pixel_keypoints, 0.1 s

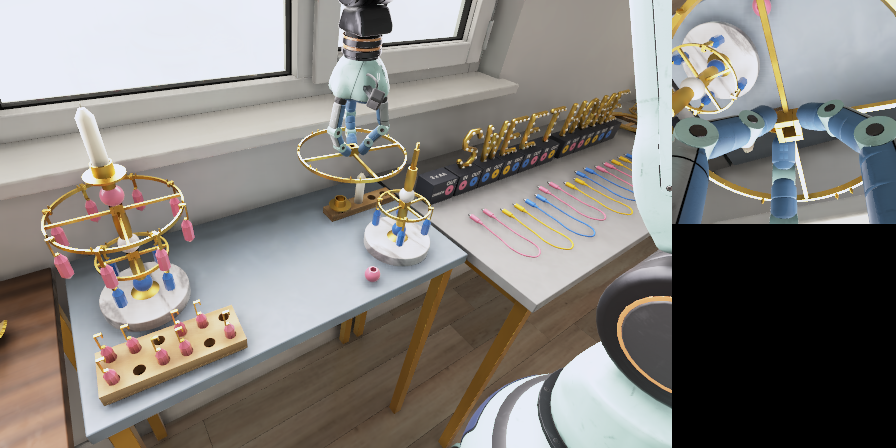R 33 -138 666, -4 78 63, -95 -22 22, 17, tips 0 -14 147, 16 9 146, -14 8 147. Base. Camera 574, 7 -78 -62

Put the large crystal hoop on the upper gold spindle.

R549255505551360513539357508t500510495i489493494m513493493
